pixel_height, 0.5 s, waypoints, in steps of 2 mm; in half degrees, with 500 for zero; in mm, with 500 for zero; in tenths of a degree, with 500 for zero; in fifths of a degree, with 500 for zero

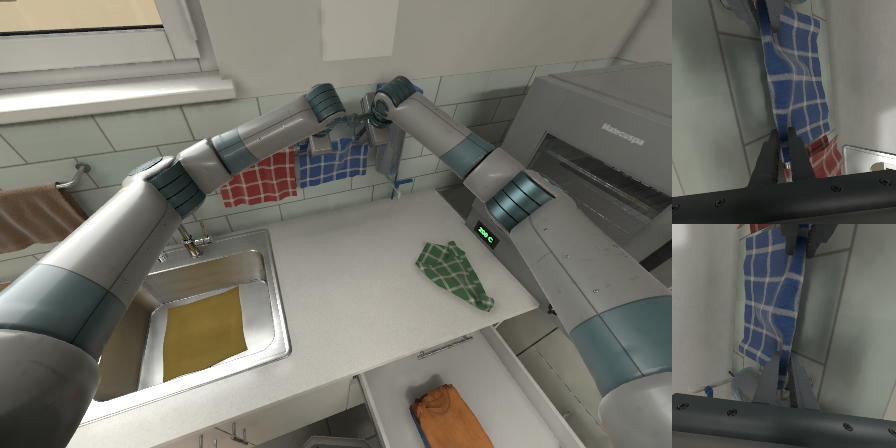R 76 394 771, -20 71 68, -21 -71 67, 14. L -78 395 721, -21 71 67, 21 71 -68, 14. Base. Head 3 45. Camera 1668, 0 71 70, 100 0 0

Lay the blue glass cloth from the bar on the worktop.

R360136640499500500498 L310144640500500500498 B500500500
